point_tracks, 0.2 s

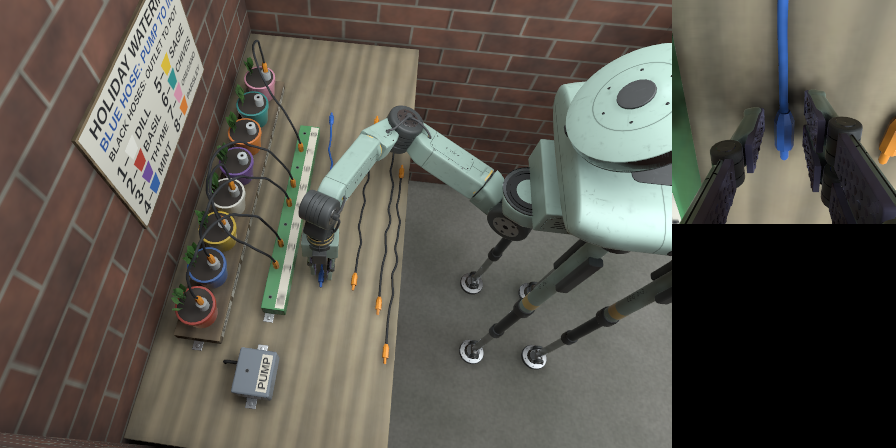R -37 114 1183, -1 59 81, 100 5 -2, 28. Base. Camera 1131, 0 -45 -89
0: (319.6, 241.6, 1.086)
1: (311.0, 267.5, 1.184)
2: (329.9, 268.4, 1.183)
base: (0.000, 0.000, 0.000)

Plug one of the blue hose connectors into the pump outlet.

0: (319.6, 241.7, 1.090)
1: (311.1, 267.6, 1.187)
2: (329.8, 268.4, 1.186)
